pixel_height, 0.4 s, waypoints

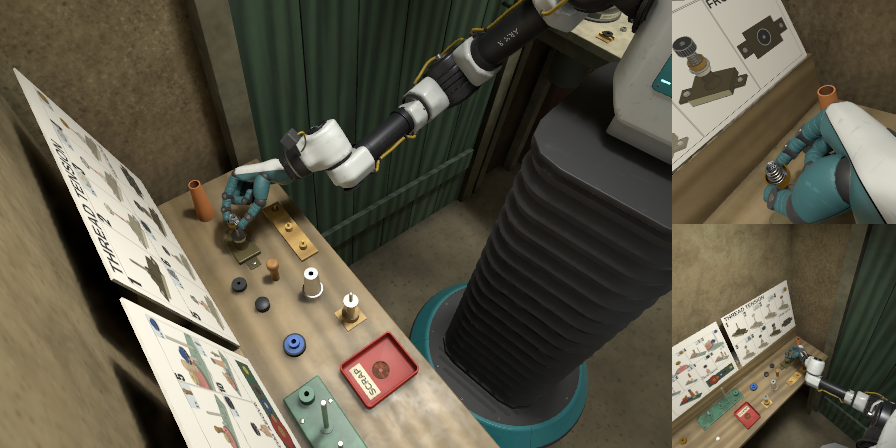R -199 678 515, -40 58 -71, -87 0 50, 10, tips 15 29 124, 15 64 126, 6 45 64, -10 42 57, -22 42 52. Base. Camera 774, -1 80 59, 100 1 0

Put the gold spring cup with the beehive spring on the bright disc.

R235218092500500500490t501508498i501491498m500500500r500500501l500500500 B500500500
